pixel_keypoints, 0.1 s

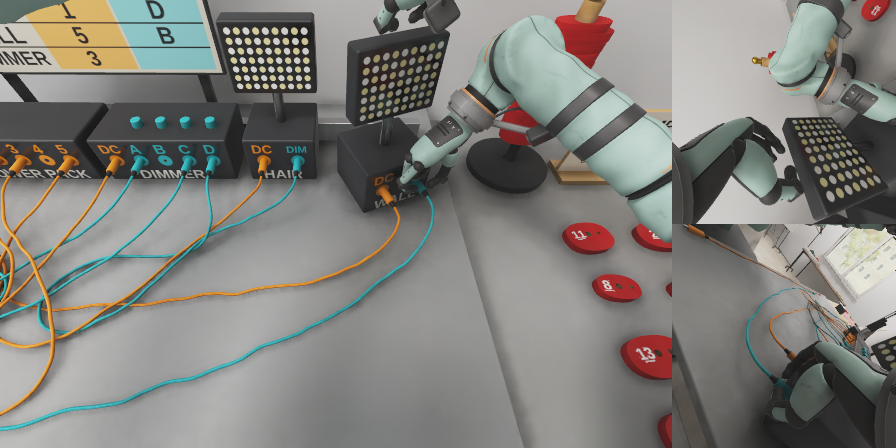R 131 -54 498, 0 60 80, -94 28 -21, 8, tips 15 25 90, 15 54 91, 6 37 59. L 71 -225 366, -35 15 93, -78 50 -37, 11, tips 14 -22 90, 14 -56 91, 5 -37 62. Base. Head 0 34. Camera 1204, 0 -61 -79

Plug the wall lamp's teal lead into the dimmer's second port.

R612339452599439463579446460t499499500i500500500m500500503 L628097437541229452560215456t500499500i500500500m500500500 E499499
